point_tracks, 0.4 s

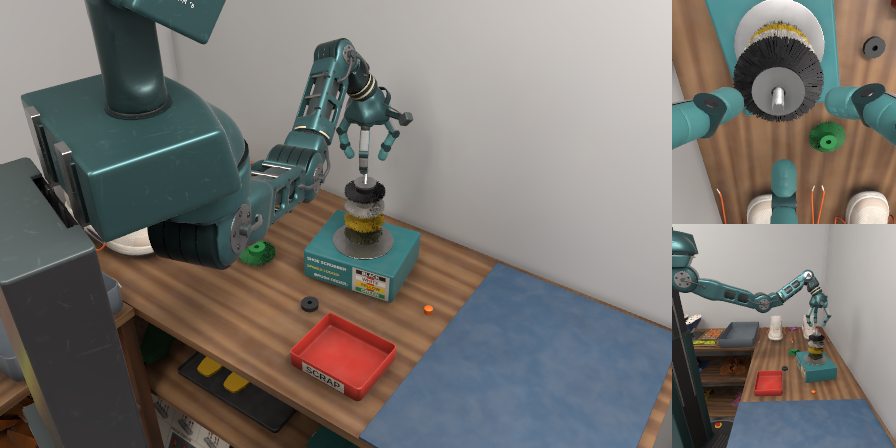R 62 -139 1439, -1 81 59, -92 23 -32, 59, tips 0 -38 152, 33 19 152, -33 19 152. Base. Camera 1839, 0 -80 -60
0: (366.6, 105.0, 1.368)
1: (381.6, 153.2, 1.452)
2: (347.3, 160.6, 1.426)
3: (0.000, -0.038, 0.152)
4: (0.033, 0.019, 0.152)
5: (-0.033, 0.019, 0.152)
base: (0.000, 0.000, 0.000)

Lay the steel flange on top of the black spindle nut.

0: (367.1, 105.3, 1.370)
1: (382.2, 153.0, 1.455)
2: (348.2, 160.6, 1.429)
